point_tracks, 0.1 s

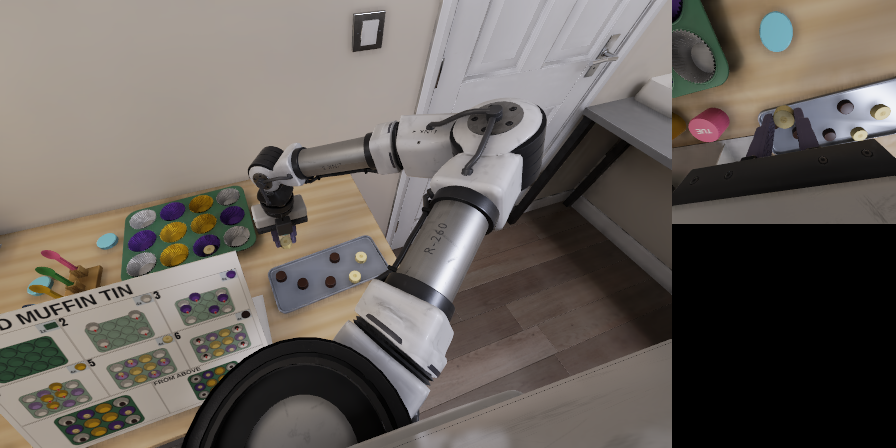R -124 38 700, -2 62 78, 94 -26 23, 28. Base. Head -16 52. Camera 669, 0 -62 -79
0: (277.6, 205.8, 0.606)
1: (274.7, 241.2, 0.695)
2: (293.8, 235.9, 0.706)
base: (0.000, 0.000, 0.000)
head: (-0.281, 0.908)

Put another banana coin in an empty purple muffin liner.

0: (265.7, 191.3, 0.627)
1: (265.6, 227.2, 0.717)
2: (283.6, 222.2, 0.727)
